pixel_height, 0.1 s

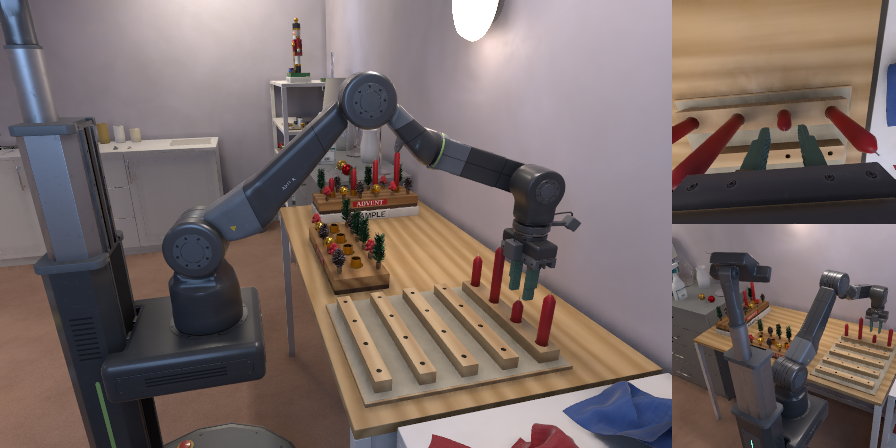R 386 438 777, 0 100 0, 23 0 -97, 34. Base. Camera 550, 0 35 94, 100 1 0

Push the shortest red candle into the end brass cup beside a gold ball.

R519295097500500500497 B500500500
